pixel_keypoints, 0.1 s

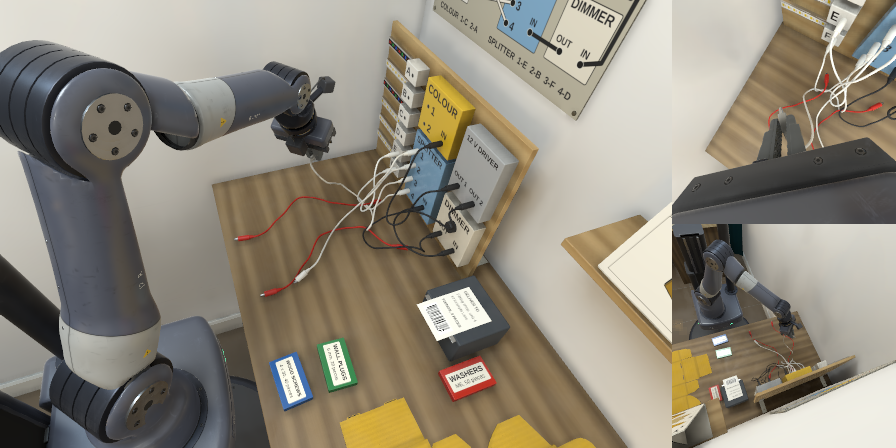R -46 -152 825, 16 28 95, 92 30 -25, 10. Base. Camera 719, 2 -65 -76

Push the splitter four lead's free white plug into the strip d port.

R481336528497379518504384517
